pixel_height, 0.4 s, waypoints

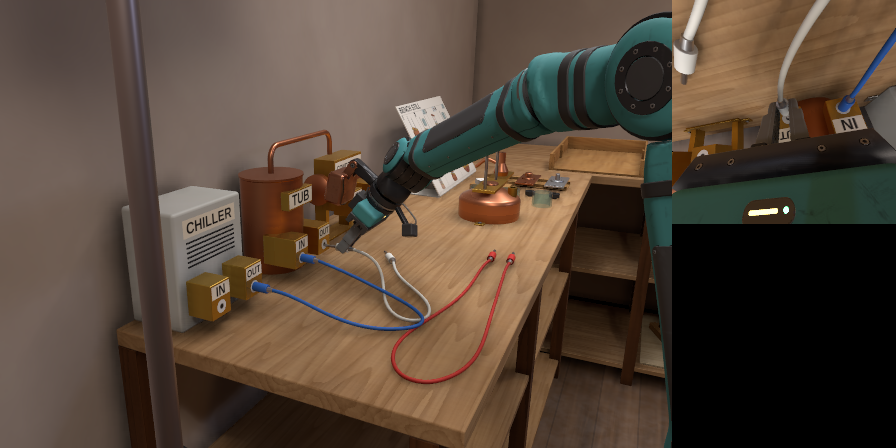R 18 392 1133, -54 80 28, -46 0 -89, 14. Camera 443, 0 29 96, 100 1 0

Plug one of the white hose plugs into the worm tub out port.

R334242051501500501486
